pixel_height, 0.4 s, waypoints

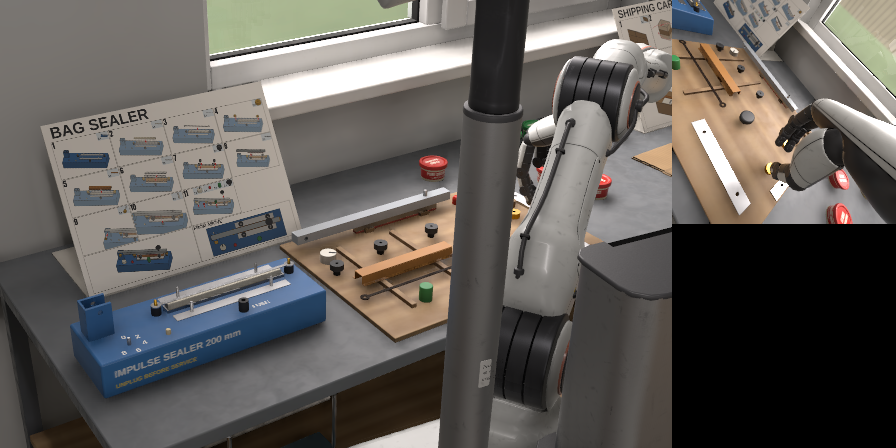R 399 797 1631, -1 100 0, -86 -1 50, 31, tips 22 41 176, 33 92 178, 9 93 178, -14 57 94, -30 55 85. Base. Camera 887, 0 47 88, 100 -1 0

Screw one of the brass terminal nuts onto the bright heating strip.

R553207060500499499501t500500500i500499500m500500500r499500500l500500500 B500500500
